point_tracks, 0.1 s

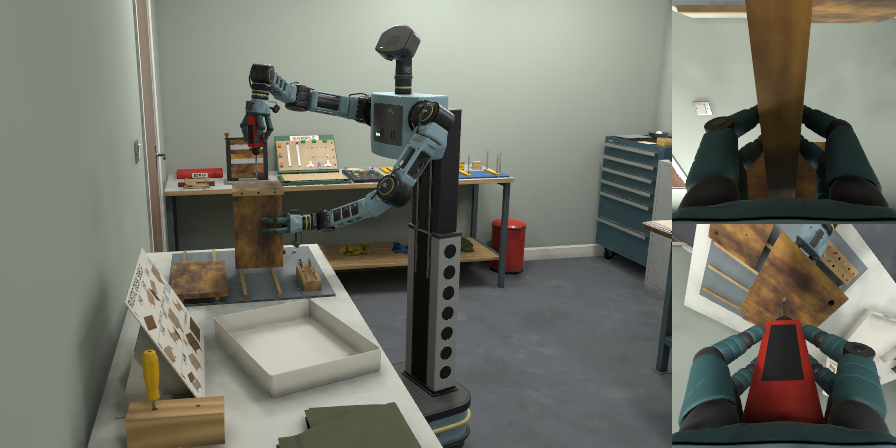R -277 -293 2292, -12 99 11, 73 17 -67, 35, tips 19 -26 129, 19 25 130, -19 25 130, -19 -25 130. L -254 1 2365, -98 3 -19, 19 23 -95, 8, tips 19 9 130, 19 -16 130, -19 -16 130, -19 9 130. Base. Camera 759, 0 -97 -24
0: (258.3, 102.6, 2.279)
1: (249.3, 137.1, 2.310)
2: (259.6, 138.4, 2.274)
3: (0.019, -0.026, 0.129)
4: (0.019, 0.025, 0.130)
5: (-0.019, 0.025, 0.130)
6: (-0.019, -0.025, 0.130)
10: (296.9, 222.0, 2.388)
11: (263.7, 224.1, 2.352)
12: (263.0, 222.3, 2.379)
13: (0.019, 0.009, 0.130)
14: (0.019, -0.016, 0.130)
15: (-0.019, -0.016, 0.130)
16: (-0.019, 0.009, 0.130)
base: (0.000, 0.000, 0.000)

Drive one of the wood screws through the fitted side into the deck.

0: (257.4, 106.8, 2.281)
1: (250.1, 141.5, 2.309)
2: (257.6, 142.5, 2.282)
3: (0.019, 0.004, 0.116)
4: (0.019, -0.020, 0.102)
5: (-0.019, -0.020, 0.102)
6: (-0.019, 0.019, 0.103)
10: (296.7, 222.2, 2.388)
11: (263.4, 223.9, 2.356)
12: (262.9, 222.6, 2.375)
13: (0.019, -0.022, 0.109)
14: (0.019, 0.031, 0.089)
15: (-0.019, 0.030, 0.092)
16: (-0.019, -0.035, 0.086)
